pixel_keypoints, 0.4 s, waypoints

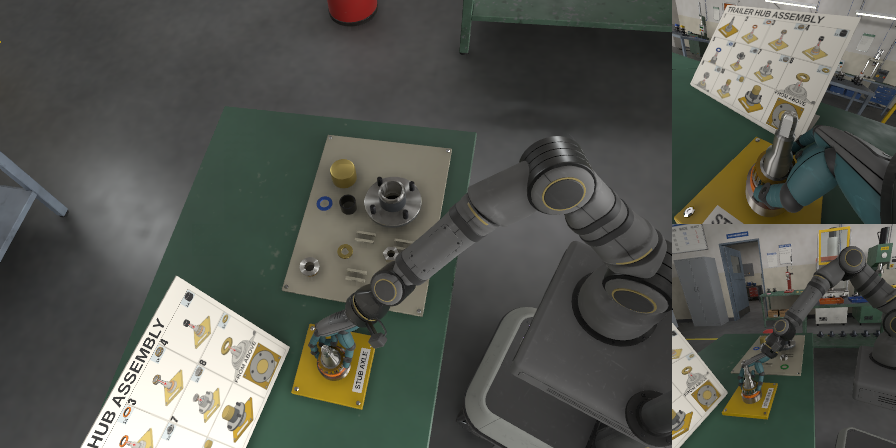R -8 253 1031, 0 85 52, -97 -13 22, 30, tips 20 10 104, 12 67 104, 5 38 53. Base. Camera 1059, -14 -46 -88

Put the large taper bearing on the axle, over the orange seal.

R493623494508700494480692496t500499499i502504500m500500500 B500500500
